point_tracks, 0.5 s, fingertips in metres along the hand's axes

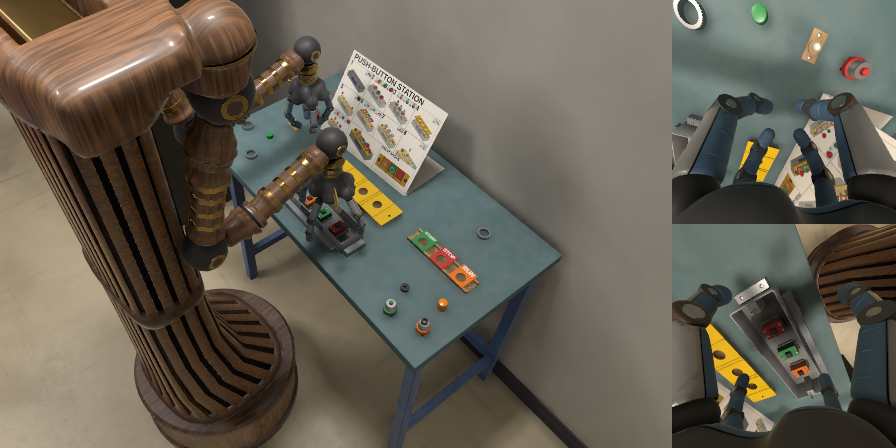R -14 -30 1754, -1 63 78, -82 -45 35, 186, tips 0 -102 179, 104 0 179, 0 104 179, -104 0 179. L -89 -340 2000, -1 62 78, -25 -76 60, 49, tips 0 35 179, 35 0 179, 0 -34 179, -35 0 179. Base. Camera 1458, 1 -62 -78
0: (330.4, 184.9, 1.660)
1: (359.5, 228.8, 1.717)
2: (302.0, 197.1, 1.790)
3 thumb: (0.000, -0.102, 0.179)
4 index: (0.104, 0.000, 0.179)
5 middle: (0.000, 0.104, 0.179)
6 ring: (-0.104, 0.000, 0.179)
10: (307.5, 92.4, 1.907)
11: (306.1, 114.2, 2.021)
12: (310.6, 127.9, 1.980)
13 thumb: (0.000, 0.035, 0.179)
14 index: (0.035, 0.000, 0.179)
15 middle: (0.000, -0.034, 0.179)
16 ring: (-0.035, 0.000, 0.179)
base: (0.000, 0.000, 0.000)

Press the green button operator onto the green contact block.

0: (345.3, 218.8, 1.593)
1: (366.1, 264.5, 1.647)
2: (323.5, 228.0, 1.726)
3 thumb: (0.000, -0.089, 0.179)
4 index: (0.082, 0.000, 0.179)
5 middle: (0.000, 0.081, 0.179)
6 ring: (-0.082, 0.000, 0.179)
10: (303.6, 74.5, 1.984)
11: (303.0, 96.4, 2.099)
12: (306.3, 109.4, 2.057)
13 thumb: (0.000, 0.035, 0.178)
15 middle: (0.000, -0.035, 0.179)
